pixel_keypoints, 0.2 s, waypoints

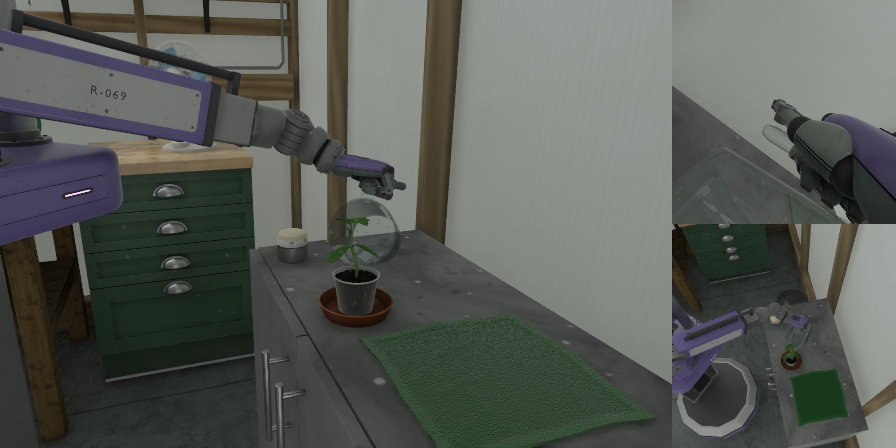R 94 -18 934, 35 93 6, 94 -35 -6, 0, tips 64 96 80, 21 30 62, 5 27 57, -11 24 49, -27 33 63. Camera 1183, 0 -95 -30

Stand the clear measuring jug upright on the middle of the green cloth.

R527393497545487499555481499t499500500i500501498m500502498r500501498l499500499
